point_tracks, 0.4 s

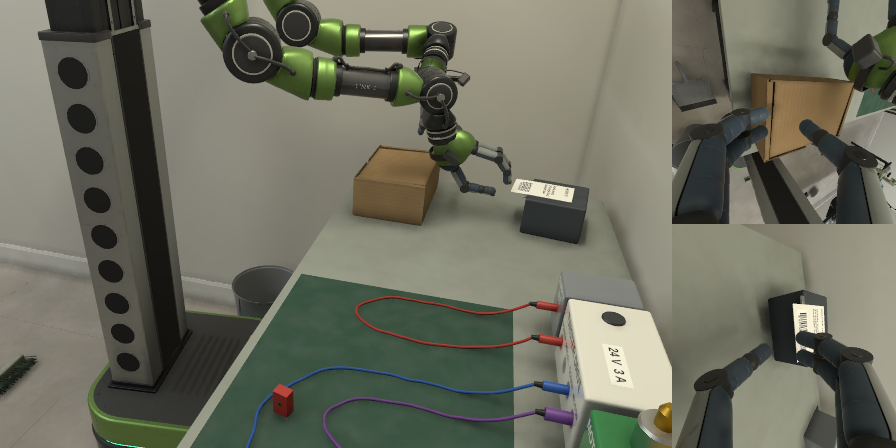R 328 -85 1117, 81 56 17, 54 -60 -59, 26, tips 0 -22 145, 12 21 147, -12 21 147. L 203 -223 1244, -14 99 -4, -26 -7 -96, 34, tips 0 26 146, 12 -25 146, -12 -25 146. Base. Camera 504, 2 -89 -45
0: (450.5, 147.0, 1.096)
1: (487.9, 188.7, 1.130)
2: (504.1, 174.2, 1.103)
3: (0.000, -0.022, 0.145)
4: (0.012, 0.021, 0.147)
5: (-0.012, 0.021, 0.147)
10: (431.2, 73.0, 1.249)
11: (423.1, 121.8, 1.218)
12: (425.5, 127.5, 1.270)
13: (0.000, 0.026, 0.146)
14: (0.012, -0.025, 0.146)
15: (-0.012, -0.025, 0.146)
base: (0.000, 0.000, 0.000)

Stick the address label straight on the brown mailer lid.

0: (464.7, 147.9, 1.093)
1: (503.9, 187.7, 1.124)
2: (515.9, 177.3, 1.105)
3: (0.000, -0.014, 0.143)
4: (0.012, 0.014, 0.146)
5: (-0.012, 0.014, 0.146)
10: (431.4, 73.0, 1.249)
11: (423.2, 121.8, 1.218)
12: (425.6, 127.6, 1.270)
